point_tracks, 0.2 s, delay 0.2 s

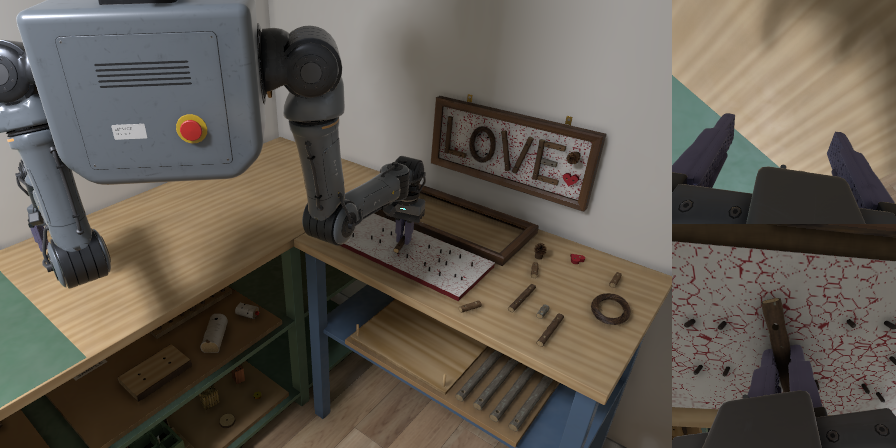R 192 39 1513, 1 85 52, 90 22 -38, 14. L -687 55 1356, 2 85 52, 100 2 -7, 94. Base. Camera 869, -2 -85 -52
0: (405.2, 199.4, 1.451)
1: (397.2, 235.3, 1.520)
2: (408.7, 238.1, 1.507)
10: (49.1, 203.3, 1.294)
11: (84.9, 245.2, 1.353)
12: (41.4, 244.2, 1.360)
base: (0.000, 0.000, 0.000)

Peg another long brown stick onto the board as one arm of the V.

0: (405.0, 200.6, 1.453)
1: (399.3, 237.0, 1.520)
2: (406.1, 238.7, 1.512)
10: (49.0, 203.3, 1.294)
11: (84.9, 245.2, 1.353)
12: (41.4, 244.1, 1.360)
